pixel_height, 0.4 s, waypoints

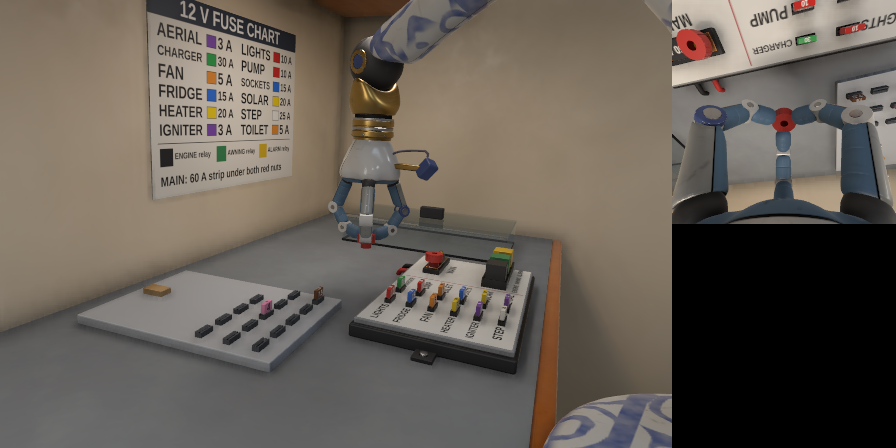R 53 177 716, 0 100 0, -91 0 -41, 21, tips 0 -18 131, 16 9 131, -16 8 131. Base. Camera 254, 1 21 98, 100 -5 0

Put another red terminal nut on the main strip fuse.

R422234077500422500485t500507496i489493492m513494492
